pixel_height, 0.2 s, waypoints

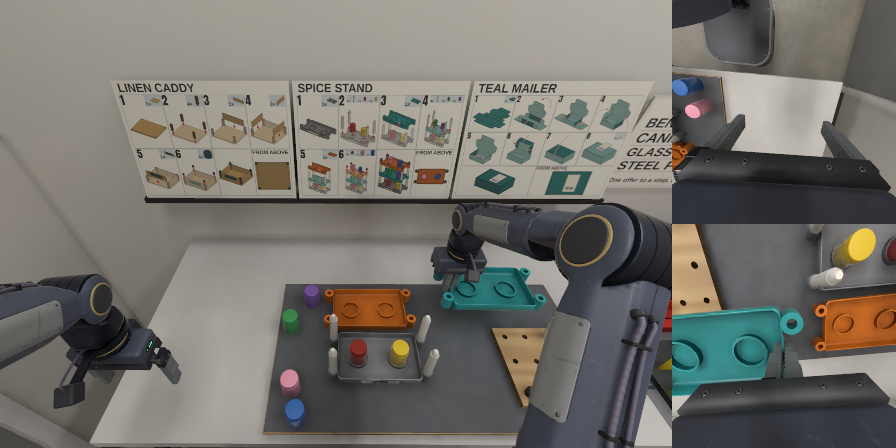R 285 642 495, -1 100 0, -100 -1 1, 3. L -347 570 241, 0 100 0, -100 0 0, 110. Base. Head 0 41. Camera 787, 0 66 75, 100 0 0

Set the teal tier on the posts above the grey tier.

R432287167500500500497 L140375217 B500500500 E499500
